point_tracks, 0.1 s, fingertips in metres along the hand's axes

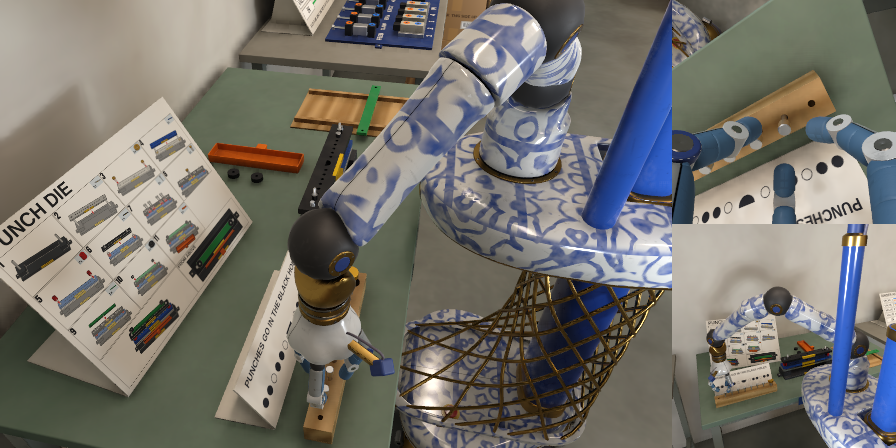R -15 208 700, -1 75 66, -95 20 -24, 39, tips 0 -28 147, 24 14 147, -24 14 147. Base. Camera 1530, 0 -75 -66
0: (323.5, 321.1, 0.621)
1: (344.7, 369.8, 0.707)
2: (303.3, 381.7, 0.693)
3 thumb: (0.000, -0.028, 0.147)
4 index: (0.024, 0.014, 0.147)
5 middle: (-0.024, 0.014, 0.147)
base: (0.000, 0.000, 0.000)

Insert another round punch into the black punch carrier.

0: (323.4, 321.4, 0.622)
1: (342.4, 370.8, 0.708)
2: (305.5, 381.4, 0.695)
3 thumb: (0.000, -0.023, 0.147)
4 index: (0.020, 0.011, 0.147)
5 middle: (-0.021, 0.012, 0.147)
